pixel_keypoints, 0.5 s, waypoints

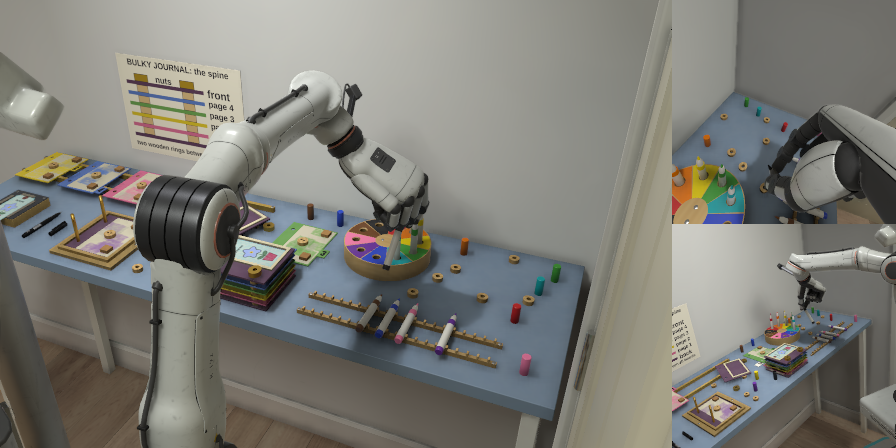R 118 -5 1246, 11 68 73, 88 27 -38, 0, tips 30 54 177, 31 81 176, 8 57 90, -14 54 84, -31 53 78. Base. Camera 811, 0 -86 -52

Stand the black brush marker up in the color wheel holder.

R535407548546447558554451557t501508498i499494498m500499501r500500500l501500500 B500500500
